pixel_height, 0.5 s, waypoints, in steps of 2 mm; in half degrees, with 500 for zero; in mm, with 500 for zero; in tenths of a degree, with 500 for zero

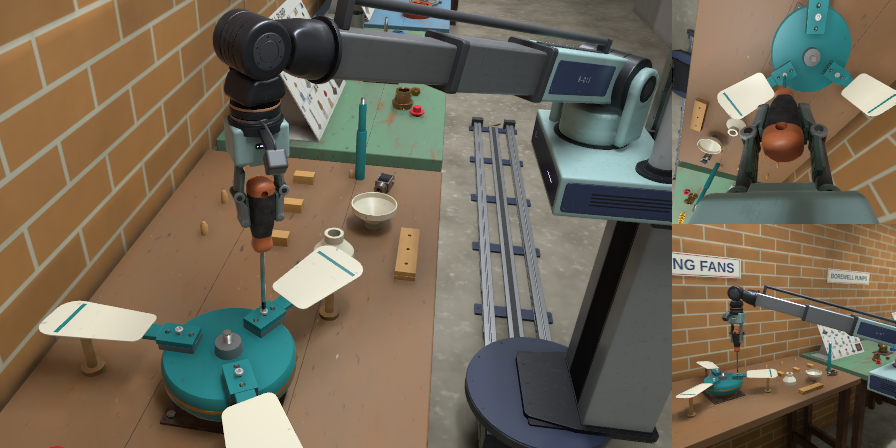R -94 441 714, 0 100 0, -92 0 -38, 35. Base. Camera 1601, 1 54 84, 100 -2 0

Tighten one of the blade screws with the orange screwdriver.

R259209580500358500491 B500500500
